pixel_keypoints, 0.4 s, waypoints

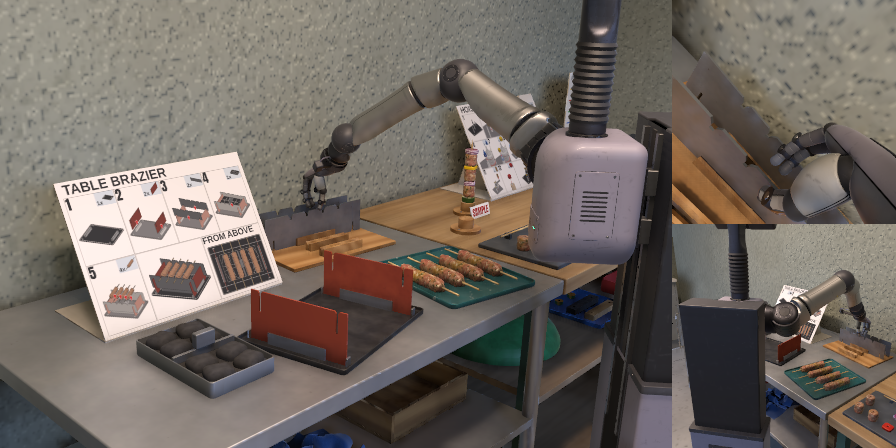R -52 -48 1935, -2 95 30, -66 -24 72, 22, tips 12 22 104, 19 56 105, 5 57 105, -9 34 55. Base. Camera 641, 2 -95 -30

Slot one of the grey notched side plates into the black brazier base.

R478418505482492507473486504t500503500i501496500m500496500r500500500 B500500500
